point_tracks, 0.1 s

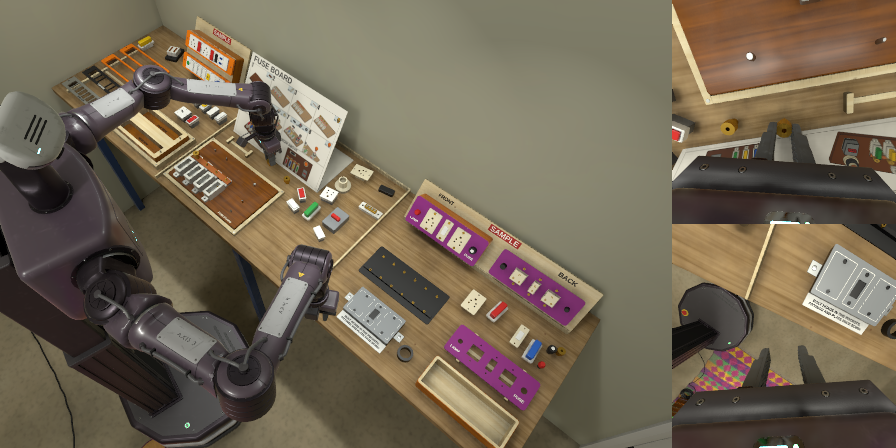R -51 233 1198, -1 53 85, 98 16 -9, 37. L -224 -221 1582, 0 54 84, -55 -71 45, 19. Base. Camera 1270, 0 -53 -85
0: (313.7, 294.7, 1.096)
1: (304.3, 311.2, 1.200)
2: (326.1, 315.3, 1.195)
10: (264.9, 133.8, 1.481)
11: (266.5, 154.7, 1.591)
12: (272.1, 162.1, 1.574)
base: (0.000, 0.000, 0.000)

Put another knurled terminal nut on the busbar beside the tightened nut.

0: (313.4, 294.8, 1.095)
1: (304.1, 311.3, 1.200)
2: (325.9, 315.3, 1.194)
10: (262.8, 127.2, 1.455)
11: (265.9, 150.7, 1.561)
12: (268.7, 154.5, 1.552)
